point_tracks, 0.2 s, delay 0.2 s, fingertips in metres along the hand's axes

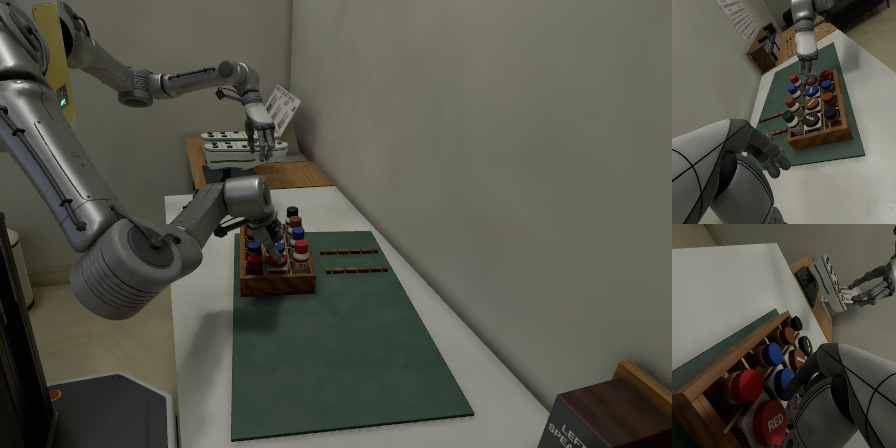R -142 70 1087, 36 79 49, -28 -41 87, 33, tips 13 16 134, 16 85 135, 7 47 80, -11 43 71. L -241 -219 1411, -8 90 43, -64 -38 68, 60, tips 12 -13 134, 26 -89 136, 7 -89 135, -11 -44 71. Base. Camera 636, 7 -90 -43
0: (252.6, 211.6, 1.028)
1: (276.9, 257.7, 1.064)
2: (273.2, 247.1, 1.110)
3 thumb: (0.013, 0.016, 0.134)
4 index: (0.016, 0.085, 0.135)
5 middle: (0.007, 0.047, 0.080)
6 ring: (-0.011, 0.043, 0.071)
10: (257.0, 112.7, 1.360)
11: (250.2, 148.4, 1.438)
12: (263.7, 155.4, 1.384)
13 thumb: (0.012, -0.013, 0.134)
14 index: (0.026, -0.089, 0.136)
15 middle: (0.007, -0.089, 0.135)
16 ring: (-0.011, -0.044, 0.071)
base: (0.000, 0.000, 0.000)

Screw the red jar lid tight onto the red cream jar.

0: (260.8, 217.1, 0.999)
1: (284.4, 257.0, 1.068)
2: (268.6, 248.9, 1.097)
3 thumb: (0.013, 0.017, 0.134)
4 index: (0.016, 0.084, 0.135)
10: (257.0, 112.8, 1.360)
11: (250.3, 148.4, 1.439)
12: (263.8, 155.4, 1.385)
13 thumb: (0.013, -0.013, 0.134)
14 index: (0.026, -0.089, 0.135)
16 ring: (-0.011, -0.044, 0.072)
